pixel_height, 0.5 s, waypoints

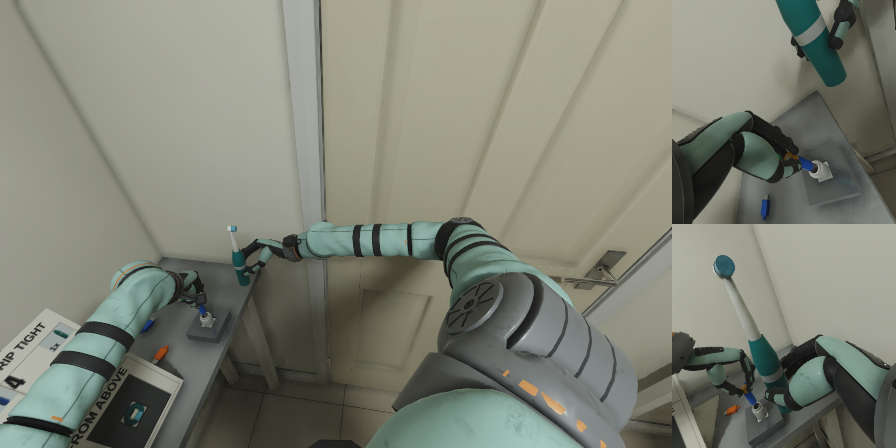R -217 498 430, -71 44 -55, -61 0 79, 21, tips 13 22 105, 18 55 105, 3 56 105. L -323 554 380, 1 100 -1, 18 -1 -98, 6, tips 14 -27 104, 21 -45 106, 6 -48 105. Base. Camera 676, 0 64 77, 100 0 0

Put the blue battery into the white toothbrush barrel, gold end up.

R242267179500500500485t503526491i499483494m500492497 L198301116501500501494t500495499i499502499m499504498 B500500500
